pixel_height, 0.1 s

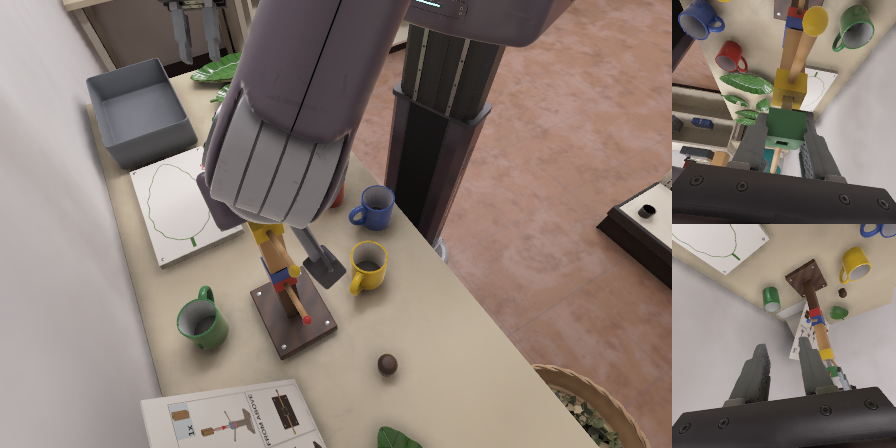R -228 326 562, 5 71 -70, 100 -1 7, 35. L -100 319 261, -29 79 53, -88 0 -48, 37. Base. Camera 694, -2 82 56, 100 2 0

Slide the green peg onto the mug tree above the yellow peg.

R199053368 L255197368499500500490 B500500500
